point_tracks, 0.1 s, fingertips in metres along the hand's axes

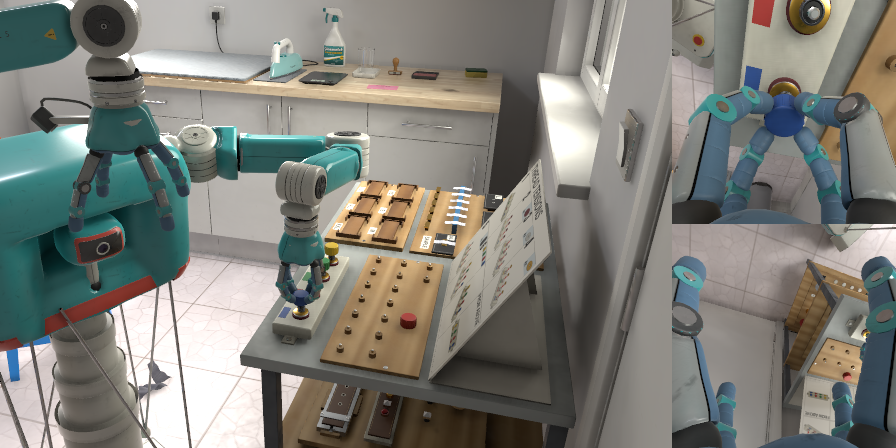R -249 -24 737, -2 91 42, 67 -31 68, 126, tips 0 -73 123, 72 0 123, 0 72 123, -72 0 123. L -64 125 1096, -3 90 43, 72 -27 64, 27, tips 0 20 123, 20 0 123, 0 -20 123, -20 0 123. Base. Camera 1450, 2 -91 -42
0: (118.7, 106.8, 0.687)
1: (74.8, 221.5, 0.688)
2: (181.9, 187.6, 0.787)
3 thumb: (0.000, -0.073, 0.123)
4 index: (0.072, 0.000, 0.123)
5 middle: (0.000, 0.072, 0.123)
6 ring: (-0.072, 0.000, 0.123)
10: (300.2, 232.5, 1.045)
11: (309.4, 287.2, 1.111)
12: (290.0, 296.1, 1.081)
13 thumb: (0.000, 0.020, 0.123)
14 index: (0.020, 0.000, 0.123)
15 middle: (0.000, -0.020, 0.123)
16 ring: (-0.020, 0.000, 0.123)
base: (0.000, 0.000, 0.000)

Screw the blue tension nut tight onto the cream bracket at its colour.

0: (118.6, 106.8, 0.686)
1: (74.7, 221.6, 0.687)
2: (181.9, 187.7, 0.787)
10: (300.1, 232.8, 1.045)
11: (311.5, 290.3, 1.102)
12: (288.7, 293.6, 1.090)
13 thumb: (0.000, 0.017, 0.121)
14 index: (0.014, 0.000, 0.120)
15 middle: (0.000, -0.016, 0.121)
16 ring: (-0.015, 0.000, 0.121)
